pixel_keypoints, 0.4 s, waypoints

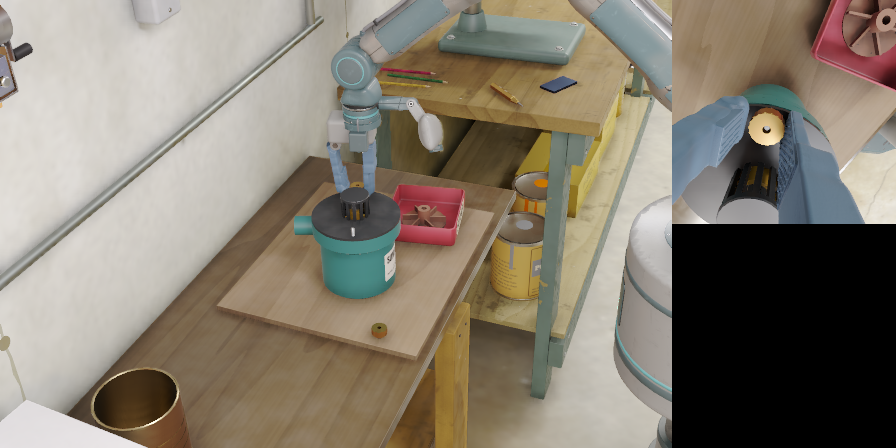R 53 -67 1628, 7 83 55, 98 5 -19, 30. Base. Camera 1017, -6 -83 -55

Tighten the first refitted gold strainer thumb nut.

R524358501521445499532444503 B500500500
